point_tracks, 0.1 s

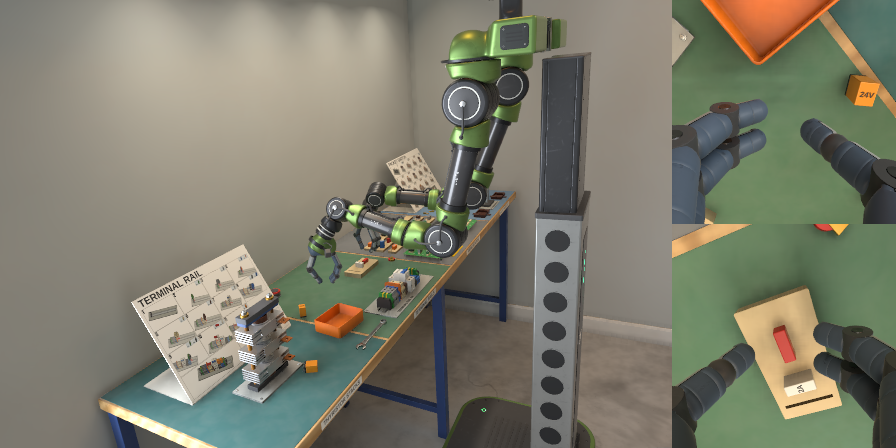R 125 91 1964, 10 95 31, 70 15 -70, 40, tips 0 -29 146, 12 28 147, -12 28 147. L -33 176 1610, 10 95 31, -98 14 -13, 23, tips 0 20 145, 12 -20 147, -12 -20 147. Base. Camera 779, -10 -95 -31
0: (363.9, 217.2, 1.927)
1: (360.8, 244.5, 1.985)
2: (372.1, 247.3, 1.943)
3: (0.000, -0.029, 0.146)
4: (0.012, 0.028, 0.147)
5: (-0.012, 0.028, 0.147)
10: (321.0, 242.7, 1.573)
11: (318.3, 278.1, 1.607)
12: (331.3, 276.1, 1.613)
13: (0.000, 0.020, 0.145)
14: (0.012, -0.020, 0.147)
15: (-0.012, -0.020, 0.147)
base: (0.000, 0.000, 0.000)

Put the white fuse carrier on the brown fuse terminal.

0: (364.0, 217.1, 1.928)
1: (360.8, 244.4, 1.986)
2: (372.2, 247.2, 1.943)
4: (0.012, 0.029, 0.147)
5: (-0.012, 0.029, 0.147)
10: (321.1, 242.6, 1.574)
11: (318.4, 278.1, 1.608)
12: (331.4, 276.0, 1.614)
13: (0.000, 0.021, 0.145)
15: (-0.012, -0.019, 0.147)
base: (0.000, 0.033, 0.001)
